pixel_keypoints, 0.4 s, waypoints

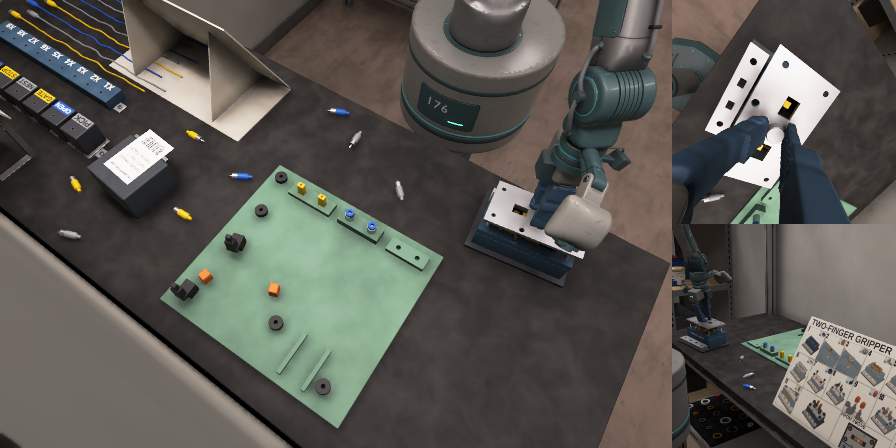R 350 -8 795, -2 64 76, -20 75 -63, 21. Base. Camera 810, -1 -49 -87

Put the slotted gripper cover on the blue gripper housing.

R730413504701481499703501507 B500500500
